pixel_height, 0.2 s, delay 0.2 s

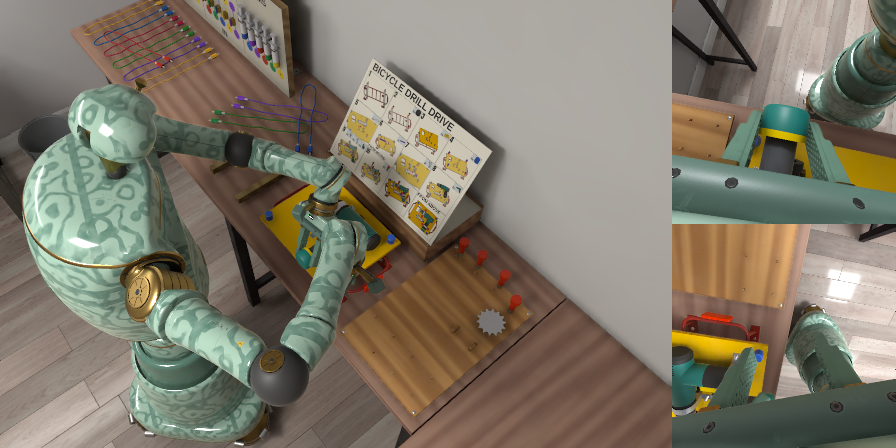R 13 1122 584, 0 100 0, -47 0 -88, 61. L -71 1183 713, -27 82 -51, -62 26 75, 46. Base. Camera 1349, 0 83 56, 100 0 0

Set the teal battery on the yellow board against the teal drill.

R342291226 L300271113500501501490 B500500500
